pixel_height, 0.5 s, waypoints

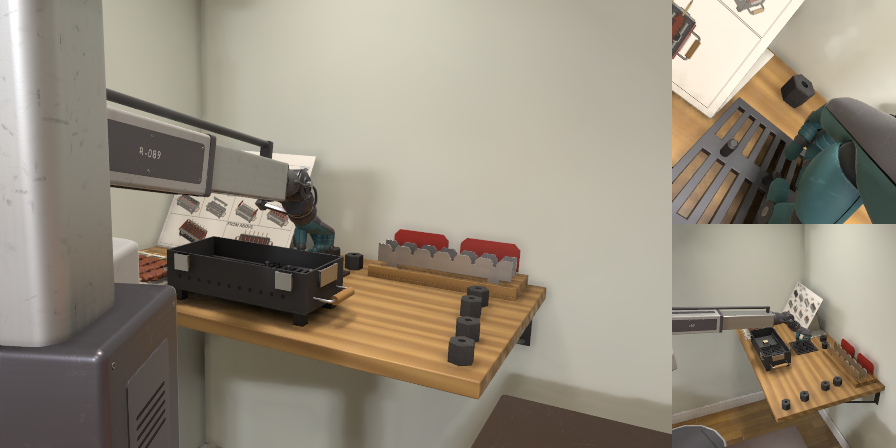R -52 395 1453, 0 100 0, 46 0 89, 7, tips 18 29 104, 18 67 105, 7 36 87, -9 31 79, -18 32 70. Base. Camera 427, 1 20 98, 100 -3 0

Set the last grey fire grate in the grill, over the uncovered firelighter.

R308275001499500499500t500500500i500500500m500500500r500500499l501500501 B500500500
